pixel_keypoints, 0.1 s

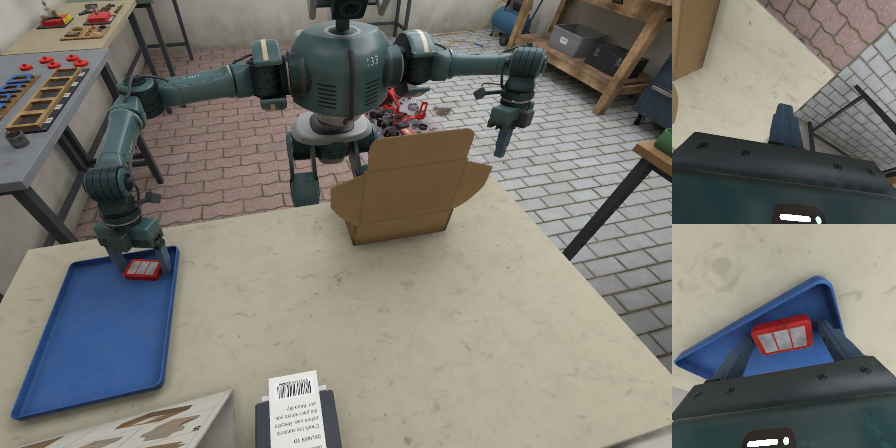R -431 95 725, -2 82 57, 100 5 -3, 91. L 422 -186 831, 3 80 61, 80 -39 46, 0. Base. Camera 618, 1 -68 -73

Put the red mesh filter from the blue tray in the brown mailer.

R290496499286560499331563499 L676321500665389502658394498 B500500500
